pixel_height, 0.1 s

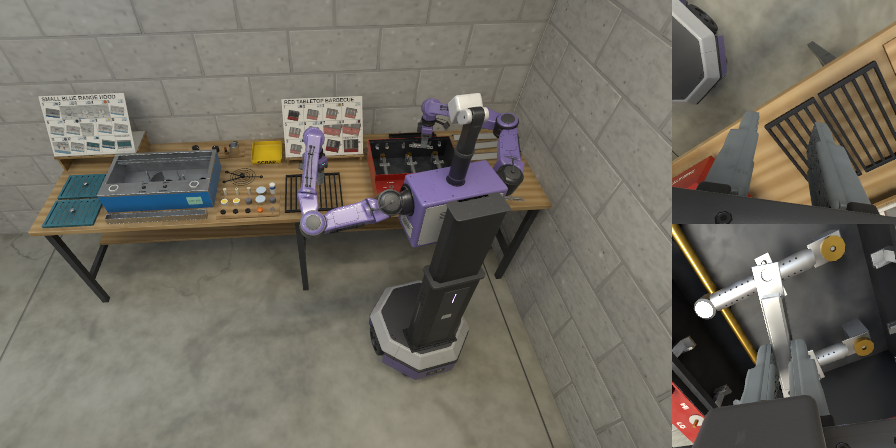R 432 1237 1599, 0 100 -1, 18 1 98, 13. L -88 1130 1232, 0 100 0, -77 0 64, 40. Base. Camera 1445, 0 76 66, 100 0 0

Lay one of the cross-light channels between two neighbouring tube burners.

R410144203501479501495 L315178315500500500500
